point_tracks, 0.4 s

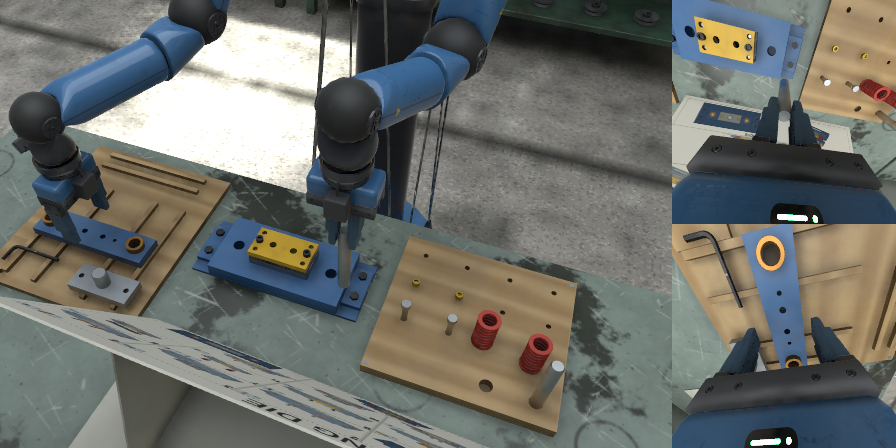R -436 -9 1040, -1 65 76, 36 -71 61, 73. L 12 16 859, -1 66 75, 94 25 -21, 19. Base. Camera 842, 1 -66 -75
0: (61.3, 167.9, 0.949)
1: (68.0, 236.7, 1.012)
2: (100.7, 199.4, 1.069)
10: (345.3, 173.6, 0.769)
11: (356.6, 237.6, 0.855)
12: (330.8, 230.6, 0.863)
base: (0.000, 0.000, 0.000)

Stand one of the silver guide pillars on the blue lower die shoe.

0: (61.3, 167.7, 0.950)
1: (68.0, 236.6, 1.012)
2: (100.7, 199.3, 1.069)
10: (284.3, 145.6, 0.805)
11: (295.1, 208.2, 0.892)
12: (282.6, 204.7, 0.897)
